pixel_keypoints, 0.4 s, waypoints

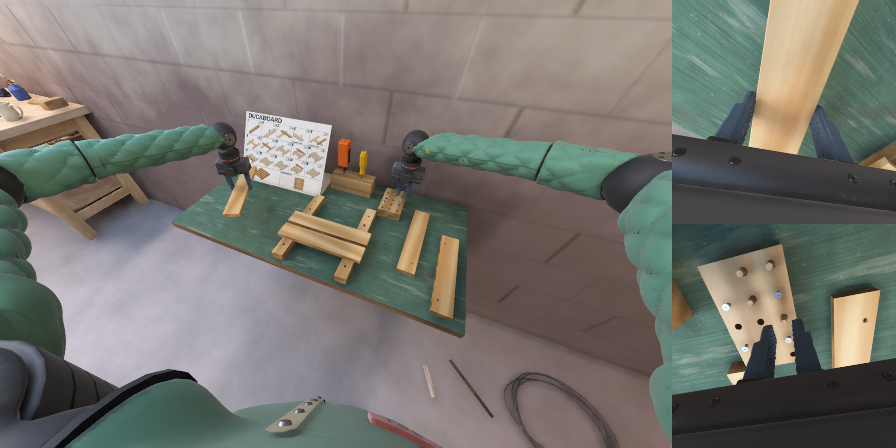R 266 -122 896, 0 70 72, 92 28 -27, 19. L -378 -149 897, 0 69 72, 100 -4 4, 57. Base. Head 11 45. Camera 640, 0 -70 -72

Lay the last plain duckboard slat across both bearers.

R572414500 L434410458449448473433455451 B500500500 E500500
